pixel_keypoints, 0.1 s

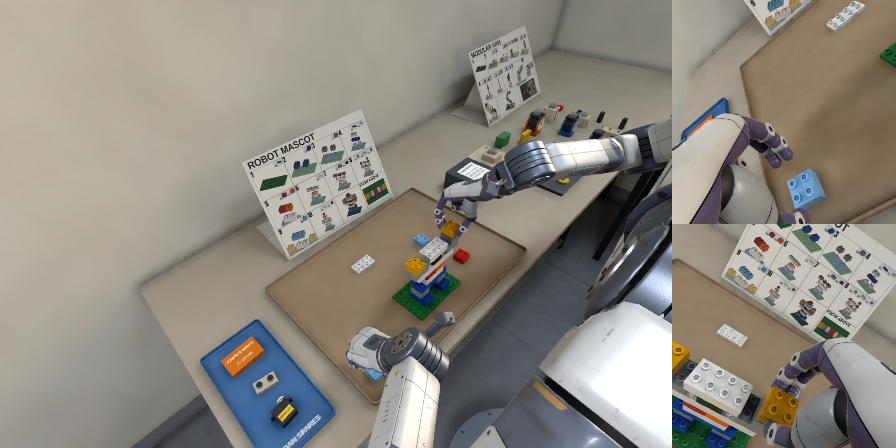R 265 6 844, -5 81 59, -69 -46 57, 26, tips 15 26 124, 23 67 125, 7 67 125, -10 42 56, -22 42 51. L 81 287 757, 8 72 69, 67 47 -58, 49, tips 15 -15 124, 23 -78 125, 6 -79 125, -10 -41 66, -21 -39 59. Base. Camera 784, -8 -73 -68

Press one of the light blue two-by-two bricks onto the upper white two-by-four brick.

R627438504619510509608501499t503528490i498485495m498485494r500500500l501499501 L537661500551725498525687502t500500500i500500500m500499500r500500500l500500500 B500500500
